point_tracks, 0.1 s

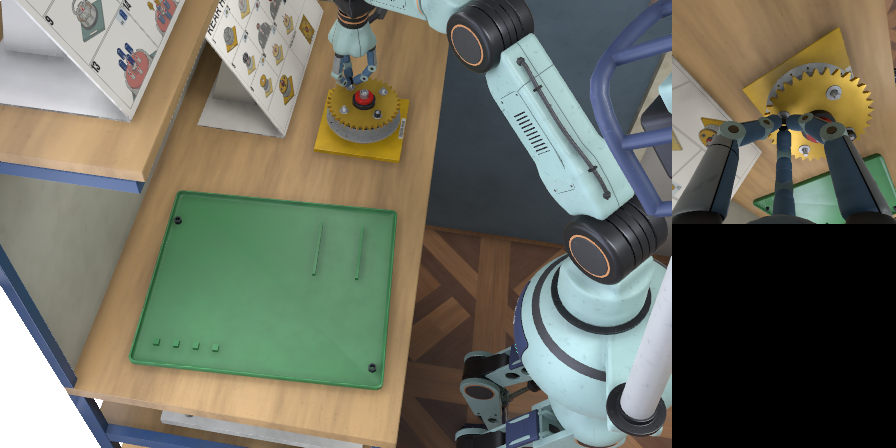R 31 -304 1650, -1 59 80, 33 76 -56, 8, tips 0 -12 146, 10 6 146, -11 6 146. Base. Camera 1255, 1 -59 -81
0: (351.5, 30.7, 1.553)
1: (347.7, 71.8, 1.658)
2: (352.4, 80.8, 1.642)
3: (0.000, -0.012, 0.146)
4: (0.010, 0.006, 0.146)
5: (-0.011, 0.006, 0.146)
base: (0.000, 0.000, 0.000)

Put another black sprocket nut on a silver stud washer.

0: (351.5, 31.8, 1.556)
1: (348.4, 74.1, 1.658)
2: (351.7, 80.4, 1.647)
3: (0.000, -0.005, 0.143)
4: (0.000, 0.000, 0.141)
5: (-0.001, 0.000, 0.140)
